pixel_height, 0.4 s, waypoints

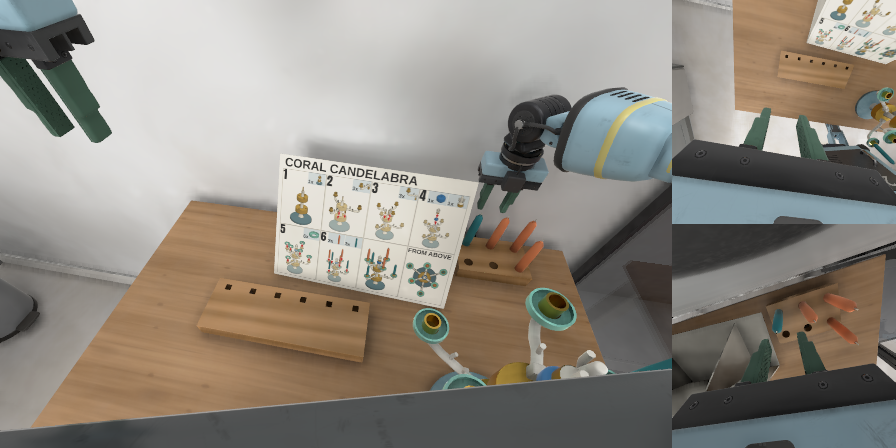R 351 482 477, 1 100 -1, 97 -1 -24, 37. L -265 166 279, 0 100 0, 97 0 -24, 37. Base. Camera 667, 0 75 66, 100 0 0

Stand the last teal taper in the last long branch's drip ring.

R476219123
